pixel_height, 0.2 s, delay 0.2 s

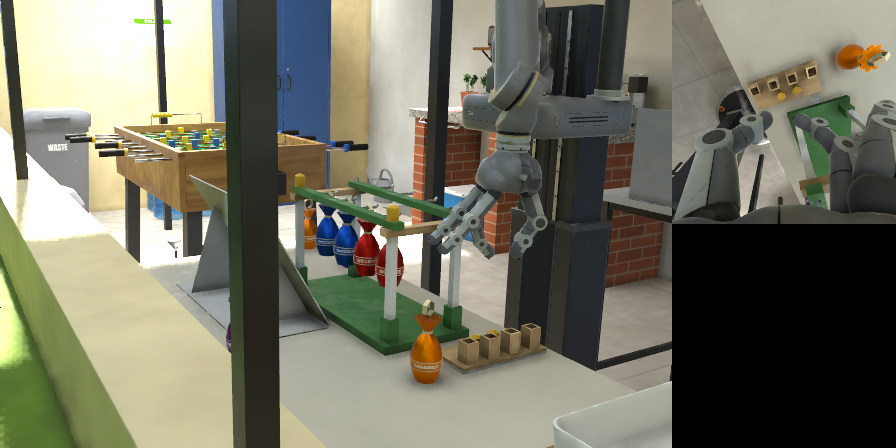R 305 340 1269, -3 100 0, -99 -3 -15, 29, tips 0 -28 176, 30 118 163, 0 24 178, -30 120 161. Base. Camera 551, 0 23 97, 100 -1 0

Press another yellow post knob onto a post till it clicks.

R500277150499506500501t500499500i500507494m500500500r500504497 B500500500
